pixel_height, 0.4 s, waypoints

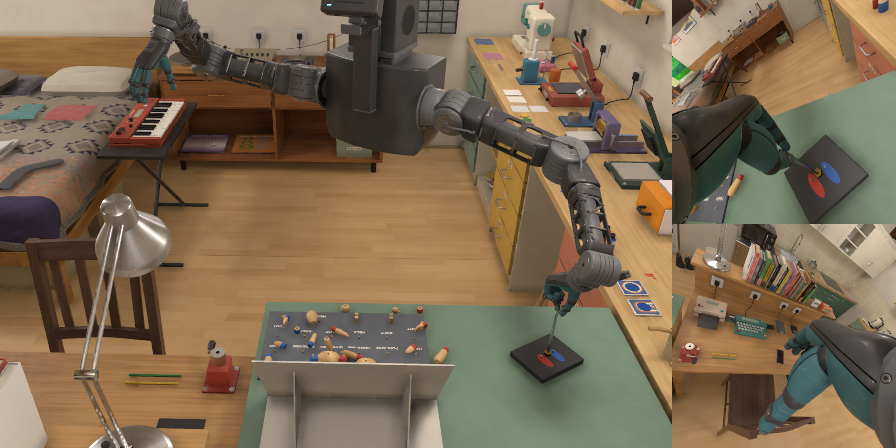R -482 576 1628, 0 100 0, -52 0 -86, 96, tips 15 -12 123, 21 106 124, 4 106 125, -13 107 122. L 564 1009 1238, -1 100 -2, 30 -2 -95, 0, tips 16 -37 124, 16 -57 125, 7 -44 68, -10 -40 63. Base. Camera 1186, 0 52 85, 100 0 0

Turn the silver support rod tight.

R157091609 L559308176501401502508t500507500i499494500m500501505r500500502 B500500500
